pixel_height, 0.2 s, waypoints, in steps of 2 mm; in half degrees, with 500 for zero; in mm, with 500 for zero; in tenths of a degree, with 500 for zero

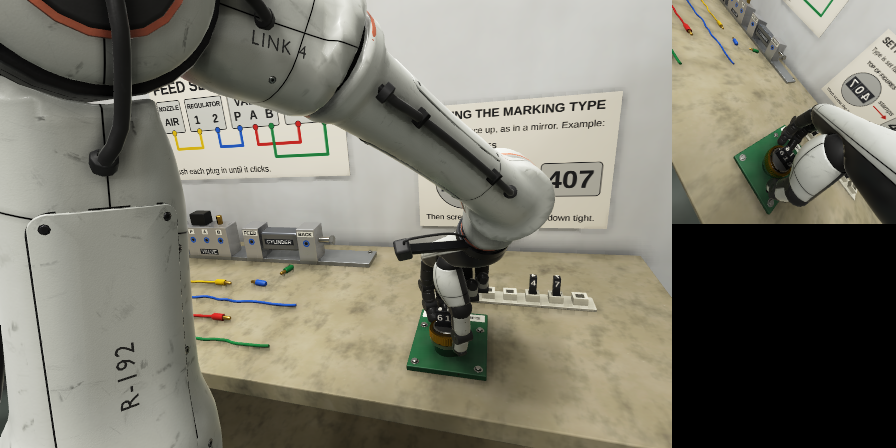R 140 396 573, 2 100 2, -10 -1 100, 66, tips 21 23 177, 34 110 178, 9 110 178, -14 57 94, -31 55 85. Base. Camera 1331, -4 33 94, 99 11 0

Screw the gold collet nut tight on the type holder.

R448326467499458501501t500500500m500500500l500500500
